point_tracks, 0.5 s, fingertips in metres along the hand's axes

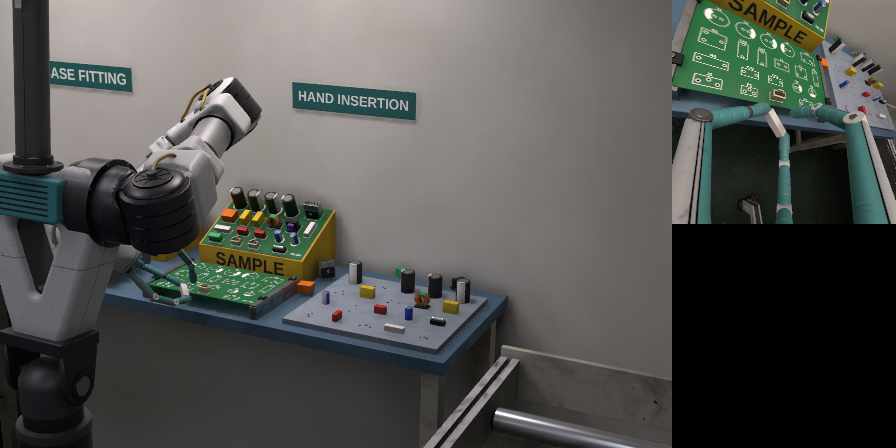R -303 124 2081, 68 44 59, 62 10 -78, 35, tips 0 -27 199, 14 8 197, -24 14 200. Base. Camera 1604, 0 -95 -30
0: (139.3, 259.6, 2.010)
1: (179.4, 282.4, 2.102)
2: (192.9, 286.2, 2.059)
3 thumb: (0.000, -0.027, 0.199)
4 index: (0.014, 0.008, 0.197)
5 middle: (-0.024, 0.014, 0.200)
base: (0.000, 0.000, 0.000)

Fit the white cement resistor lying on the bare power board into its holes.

0: (169.4, 223.0, 2.005)
1: (208.3, 260.4, 2.072)
2: (206.3, 270.2, 2.041)
3 thumb: (0.000, -0.015, 0.196)
4 index: (0.007, 0.004, 0.194)
5 middle: (-0.007, -0.001, 0.194)
